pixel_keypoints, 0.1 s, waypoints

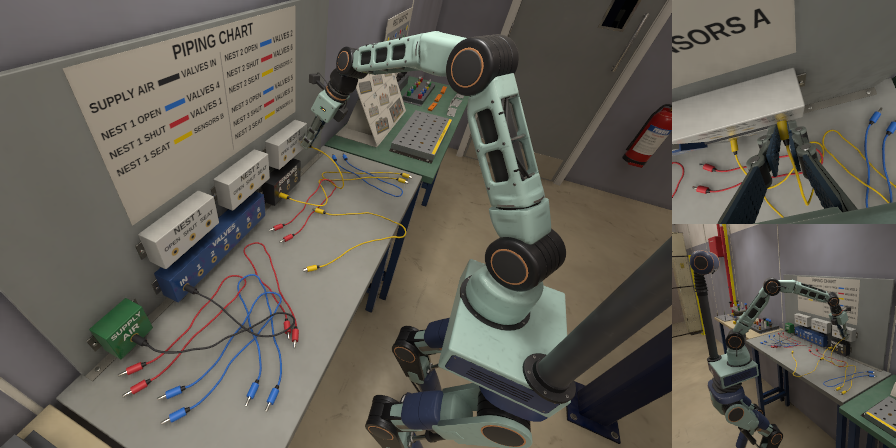R -85 -257 1045, -46 52 72, 43 -58 69, 14. Base. Camera 696, 8 -74 -67

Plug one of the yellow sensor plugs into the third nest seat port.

R491330497470379495476371501 B500500500
